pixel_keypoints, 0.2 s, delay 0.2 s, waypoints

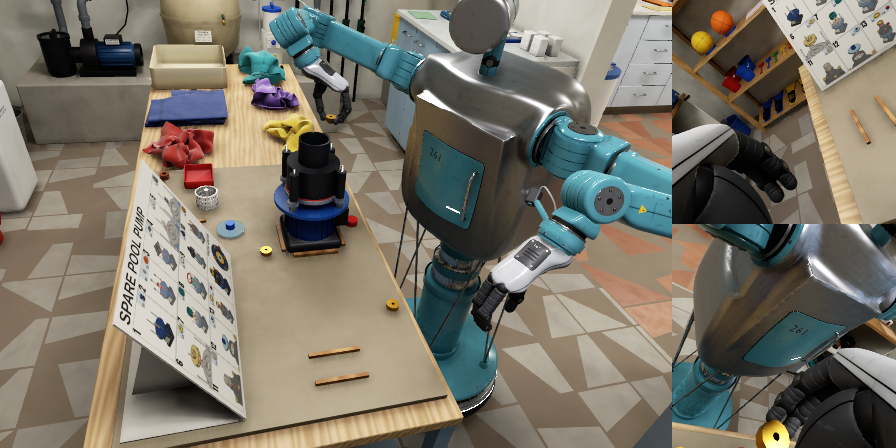R -13 -262 1140, -7 80 60, 96 22 -18, 19, tips 15 30 124, 24 65 125, 7 63 125. L 252 138 727, -7 80 59, 83 -27 48, 47, tips 15 -16 125, 24 -78 126, 7 -78 125. Base. Camera 735, 7 -80 -59

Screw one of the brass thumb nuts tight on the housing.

R498285434489362433500362441t502514497i499493498m500493497 L683543499674618501644642499t500501500i500501500 B500500500
